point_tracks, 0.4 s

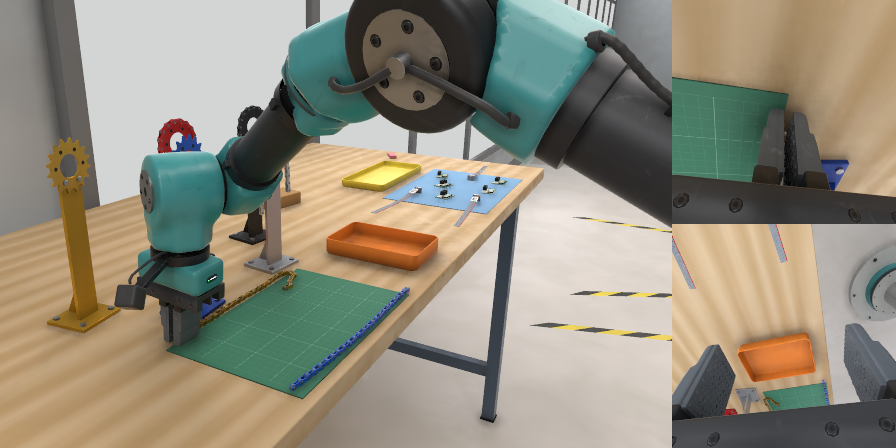R 231 -204 1092, -1 95 32, 84 18 -51, 94. L -197 134 736, -8 93 35, -88 -23 41, 6. Camera 377, 1 -95 -32
0: (462.3, 49.1, 1.054)
1: (429.5, 112.8, 1.121)
2: (486.5, 118.0, 1.064)
10: (179.4, 241.6, 0.694)
11: (173.1, 325.3, 0.742)
12: (188.5, 331.4, 0.731)

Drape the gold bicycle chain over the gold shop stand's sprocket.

0: (462.0, 49.4, 1.054)
1: (429.2, 113.0, 1.122)
2: (486.3, 118.2, 1.064)
10: (185.8, 248.7, 0.665)
11: (179.9, 336.1, 0.711)
12: (193.3, 340.8, 0.704)
